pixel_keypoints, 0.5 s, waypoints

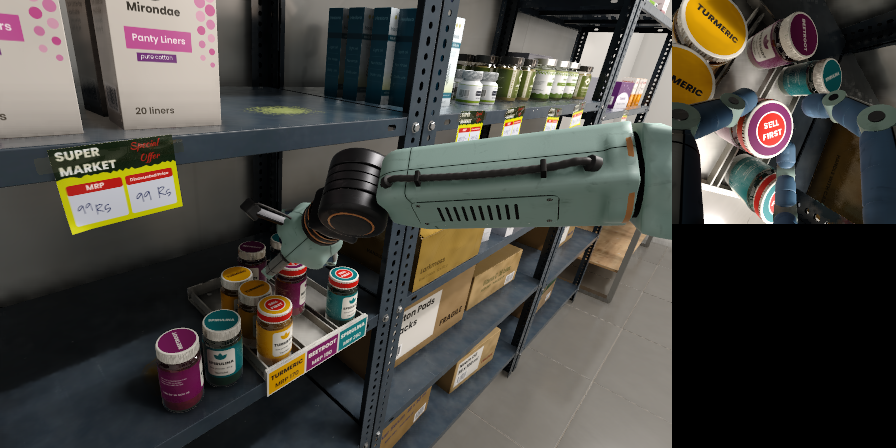R -77 49 623, -40 32 86, 63 -58 51, 46, tips 0 -33 147, 21 13 145, -30 20 147. Base. Camera 1295, 8 -91 -40

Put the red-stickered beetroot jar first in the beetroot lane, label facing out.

R470522448450564489478540458t500507498i500500500m507493498 B500500500
